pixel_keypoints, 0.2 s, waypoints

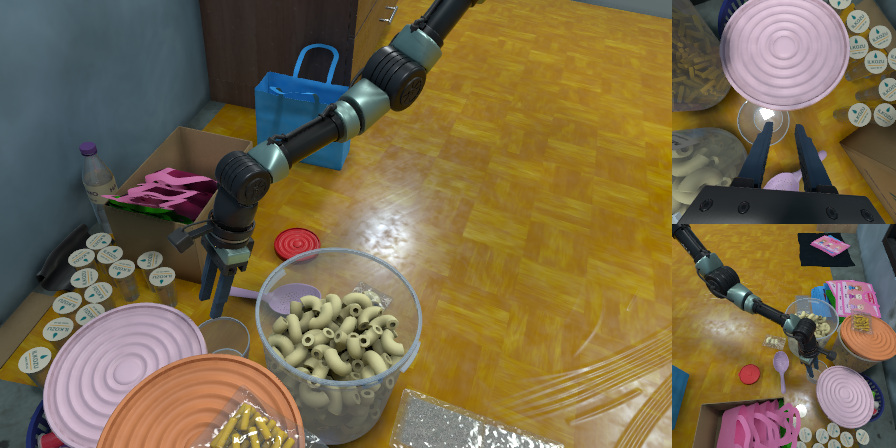R -207 129 793, -32 80 51, -58 -59 56, 32. Camera 800, 7 -72 -69

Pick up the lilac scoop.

R390540513
